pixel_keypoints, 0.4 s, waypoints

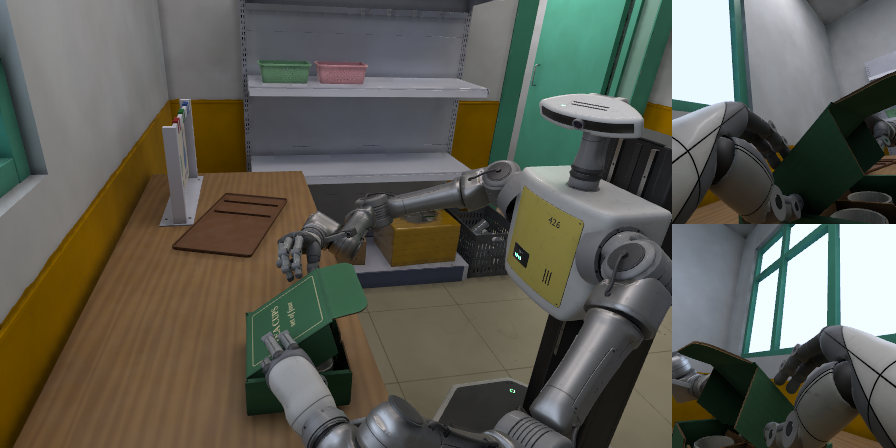R -67 110 899, 3 78 -62, -46 -54 -70, 41, tips 14 22 134, 26 79 135, 7 79 135, -11 44 72. L -73 219 735, -25 7 97, 56 83 8, 38, tips 14 -26 134, 25 -80 136, 7 -80 135, -11 -44 72. Base. Camera 619, 4 -90 -43

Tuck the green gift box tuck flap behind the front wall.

R467497497473577495459562506t501508500i500491500m500492500r500500500 L466732504465728504442678503t498513501i500505499m500500501r500500500 B500500500
